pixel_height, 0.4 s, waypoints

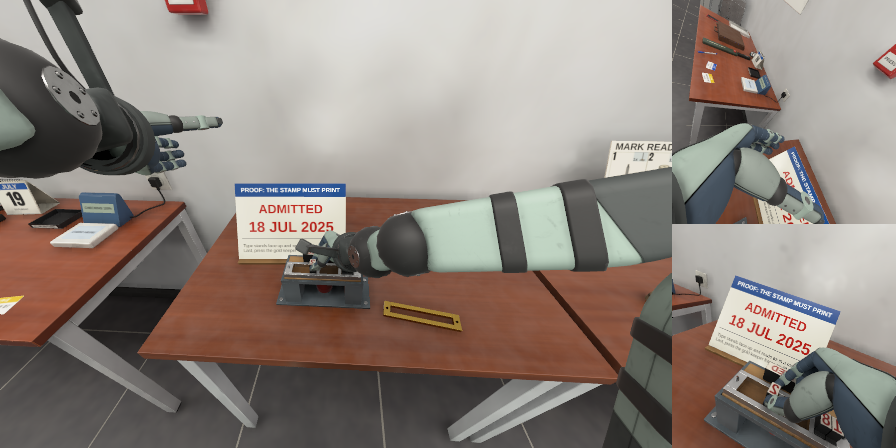R -45 357 328, -54 84 6, 8 -3 100, 5, tips 13 26 104, 13 49 106, 6 38 53, -8 36 47. L -200 95 321, 38 22 90, 87 -42 -26, 81, tips 13 10 103, 18 -89 104, 3 -89 105, -11 -90 102. Base. Camera 475, 0 61 79, 100 0 0

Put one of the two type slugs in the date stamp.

R315263113497500500495t501511496i502487495r500499501 L191135381
